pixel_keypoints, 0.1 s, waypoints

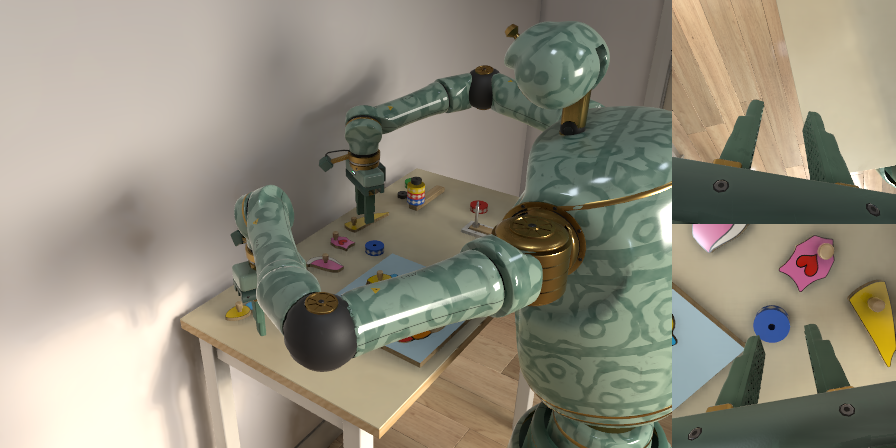R 66 -24 1535, 4 87 50, -36 -45 82, 36. L -103 167 1142, 3 88 48, 91 -23 36, 36. Base. Camera 826, -3 -87 -49

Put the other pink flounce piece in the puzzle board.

R500441481506522482497504482 L432556499453639499422653499 B500500500
